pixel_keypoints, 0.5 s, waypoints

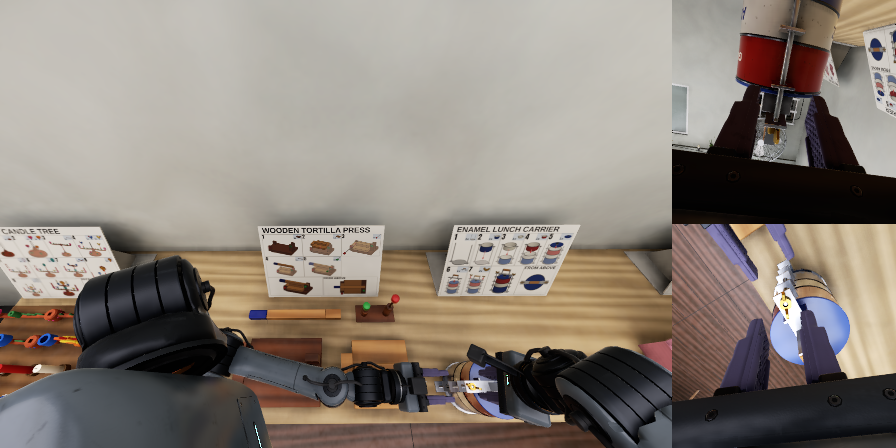R 317 336 465, 0 59 81, 32 -77 56, 30. L 272 406 562, 97 14 20, -1 -81 59, 42. Base. Head 60 54. Camera 868, 0 -59 -81

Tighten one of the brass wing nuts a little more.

R670741634 L582741515620719513628764515 B500500500 E500500
